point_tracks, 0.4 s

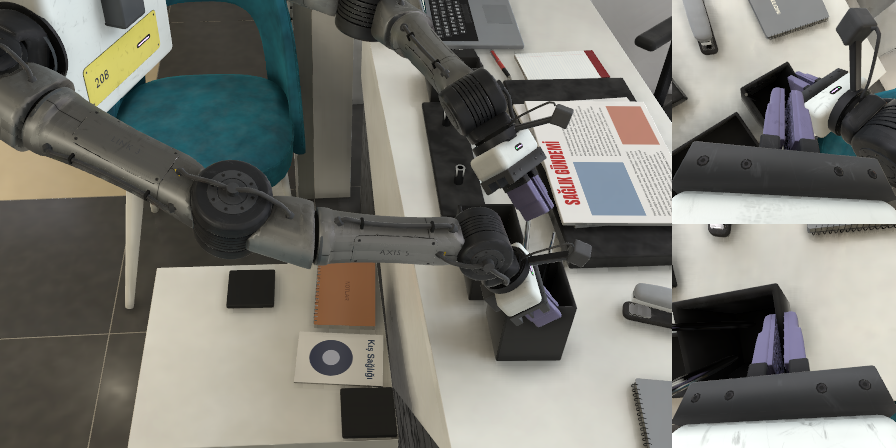R 297 125 1123, 62 57 53, 2 67 -74, 6. L 282 -24 1106, 52 85 1, -64 40 -66, 5. Base. Camera 1707, 1 -74 -67
0: (500.2, 264.5, 1.059)
1: (541.2, 303.4, 1.133)
2: (545.0, 317.1, 1.113)
10: (491.0, 133.2, 1.105)
11: (530.9, 209.6, 1.098)
12: (539.1, 202.9, 1.114)
base: (0.000, 0.000, 0.000)

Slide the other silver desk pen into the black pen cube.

0: (500.4, 264.6, 1.059)
1: (541.7, 304.9, 1.130)
2: (544.7, 315.5, 1.116)
10: (485.2, 167.2, 1.145)
11: (524.3, 240.5, 1.140)
12: (531.0, 234.7, 1.153)
